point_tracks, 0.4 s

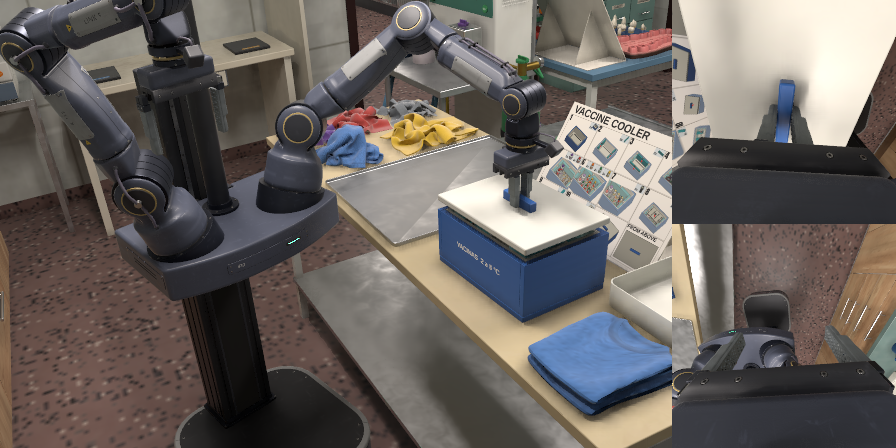R -237 -144 1105, 10 87 48, -77 37 -52, 110. L 394 -53 1457, 10 87 48, -89 29 -35, 17. Base. Camera 883, -10 -87 -48
0: (173.5, 61.4, 1.048)
1: (223.3, 122.4, 1.139)
2: (152.8, 146.7, 1.072)
10: (520.7, 146.7, 1.399)
11: (511.8, 200.9, 1.451)
12: (525.7, 196.0, 1.464)
base: (0.000, 0.000, 0.000)

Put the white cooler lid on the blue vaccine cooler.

0: (173.5, 61.4, 1.048)
1: (223.4, 122.4, 1.139)
2: (152.9, 146.7, 1.072)
10: (520.2, 153.5, 1.407)
11: (514.6, 206.1, 1.462)
12: (522.0, 203.4, 1.469)
